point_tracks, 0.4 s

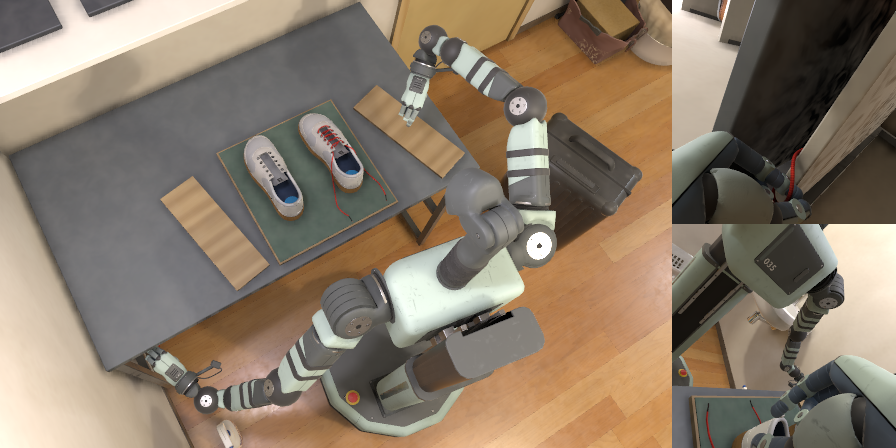R 192 -271 1487, -14 56 81, -31 75 -58, 9, tips 13 24 105, 13 54 105, 5 37 63, -8 34 56. L -488 336 1548, -71 -33 62, 35 59 72, 0, tips 13 -32 104, 14 -46 106, 5 -37 62, -8 -34 56. Base. Camera 2260, 6 -35 -94
0: (422.0, 82.7, 1.389)
1: (410.9, 114.6, 1.495)
2: (408.2, 121.8, 1.478)
3: (0.013, 0.024, 0.105)
4: (0.013, 0.054, 0.105)
5: (0.005, 0.037, 0.063)
6: (-0.008, 0.034, 0.056)
10: (177.8, 369.7, 1.474)
11: (155.6, 349.6, 1.556)
12: (151.3, 346.4, 1.541)
13: (0.013, -0.032, 0.104)
14: (0.014, -0.046, 0.106)
15: (0.005, -0.037, 0.062)
16: (-0.008, -0.034, 0.056)
base: (0.000, 0.000, 0.000)

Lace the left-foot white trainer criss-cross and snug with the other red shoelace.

0: (422.1, 82.7, 1.389)
1: (410.9, 114.5, 1.495)
2: (408.3, 121.8, 1.478)
3: (0.012, 0.024, 0.105)
4: (0.013, 0.055, 0.105)
5: (0.005, 0.037, 0.062)
6: (-0.008, 0.033, 0.055)
10: (181.1, 372.4, 1.469)
11: (158.6, 352.2, 1.551)
12: (154.3, 349.0, 1.536)
13: (0.014, -0.041, 0.103)
14: (0.015, -0.037, 0.104)
15: (0.005, -0.037, 0.060)
16: (-0.008, -0.034, 0.054)
